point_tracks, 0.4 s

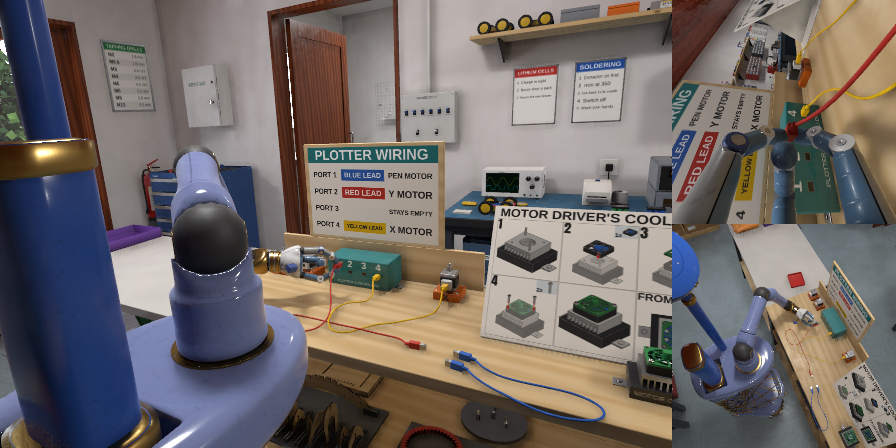R -2 105 1172, 100 2 6, -5 81 58, 13, tips 0 -4 141, 9 16 144, 18 -10 95. Base. Camera 485, -6 -97 -24
0: (290.2, 260.7, 1.166)
1: (334.4, 256.8, 1.163)
2: (333.9, 265.8, 1.182)
3: (0.000, -0.004, 0.141)
4: (0.009, 0.016, 0.144)
5: (0.018, -0.010, 0.095)
base: (0.000, 0.000, 0.000)

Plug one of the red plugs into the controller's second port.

0: (290.6, 260.6, 1.164)
1: (334.8, 258.4, 1.165)
2: (334.4, 264.0, 1.176)
3: (0.000, 0.010, 0.131)
4: (-0.002, -0.004, 0.134)
base: (0.003, 0.007, 0.000)
